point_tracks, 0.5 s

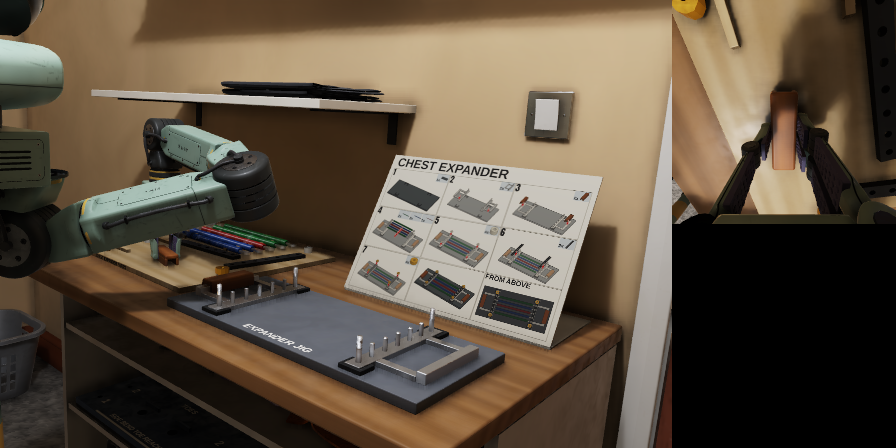R -370 55 1318, -6 98 19, 84 -6 54, 29. Base. Camera 354, 5 -98 -19
0: (163.8, 193.4, 1.296)
1: (152.2, 249.3, 1.305)
2: (174.9, 247.6, 1.332)
base: (0.000, 0.000, 0.000)

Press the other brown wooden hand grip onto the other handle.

0: (177.3, 187.6, 1.257)
1: (167.4, 244.9, 1.270)
2: (186.1, 244.2, 1.286)
